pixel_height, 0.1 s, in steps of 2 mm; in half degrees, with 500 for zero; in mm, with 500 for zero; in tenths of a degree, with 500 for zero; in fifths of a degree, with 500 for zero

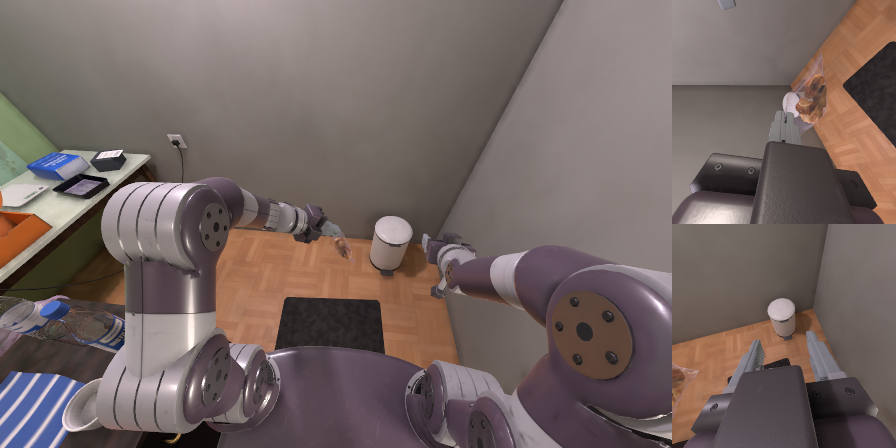R 284 492 376, 20 57 80, 98 -3 -22, 62. L -3 505 428, 72 62 30, -56 78 -28, 2. Base. Head 5 48. Camera 1505, 0 74 67, 100 0 0

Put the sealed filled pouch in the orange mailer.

R438241507500500500500 L334230501500500500502 B508500500
